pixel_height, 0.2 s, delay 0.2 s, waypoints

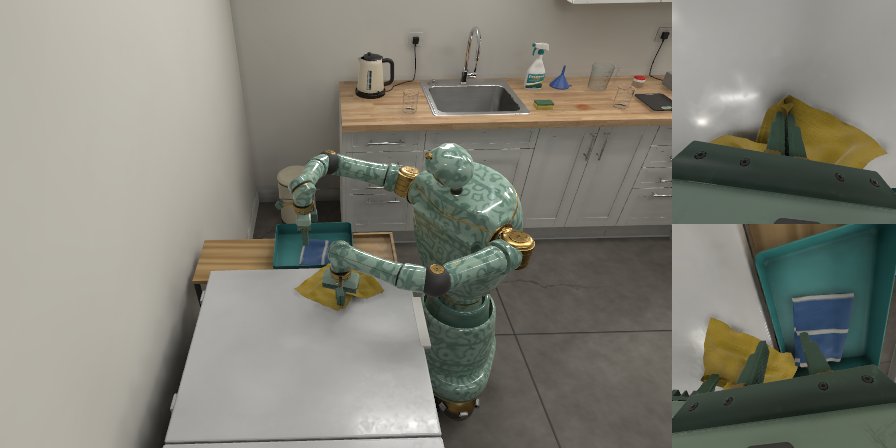R -121 1067 1295, 0 100 0, -3 0 100, 45. L 1 1164 1079, 0 100 0, -96 0 28, 2. Base. Camera 1238, -1 61 79, 100 1 0

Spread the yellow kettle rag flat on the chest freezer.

R305236171500501500500 L341300080500500500498 B500500501
